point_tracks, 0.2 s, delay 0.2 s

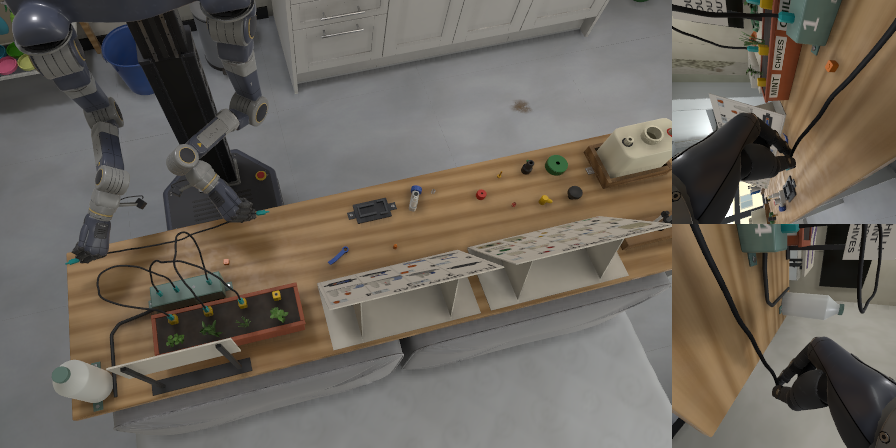R -679 90 1381, -74 49 46, 33 86 -39, 0, tips 15 38 125, 16 53 126, 7 45 63, -10 43 56, -22 41 51. L -236 -33 1442, 67 12 73, -28 -87 40, 0, tips 18 -43 126, 20 -58 127, 7 -45 63, -10 -43 56, -22 -42 51. Base. Camera 2206, 1 -42 -91
0: (105.9, 234.9, 1.325)
1: (81.5, 253.1, 1.384)
2: (82.5, 259.7, 1.377)
3: (0.015, 0.038, 0.125)
4: (0.016, 0.053, 0.126)
5: (0.007, 0.045, 0.063)
6: (-0.010, 0.043, 0.056)
7: (-0.022, 0.041, 0.051)
10: (214.5, 204.7, 1.355)
11: (249.9, 208.0, 1.446)
12: (251.4, 214.2, 1.438)
13: (0.018, -0.043, 0.126)
14: (0.020, -0.058, 0.127)
15: (0.007, -0.045, 0.063)
16: (-0.010, -0.043, 0.056)
17: (-0.022, -0.042, 0.051)
base: (0.000, 0.000, 0.000)

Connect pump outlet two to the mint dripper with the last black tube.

0: (105.4, 232.5, 1.318)
1: (83.7, 251.1, 1.383)
2: (84.6, 257.9, 1.375)
3: (0.016, 0.050, 0.121)
4: (0.019, 0.041, 0.122)
7: (-0.021, 0.041, 0.051)
10: (218.1, 203.3, 1.347)
11: (251.9, 208.0, 1.442)
12: (253.5, 214.1, 1.434)
13: (0.017, -0.066, 0.116)
14: (0.020, -0.034, 0.117)
16: (-0.010, -0.044, 0.056)
17: (-0.021, -0.041, 0.052)
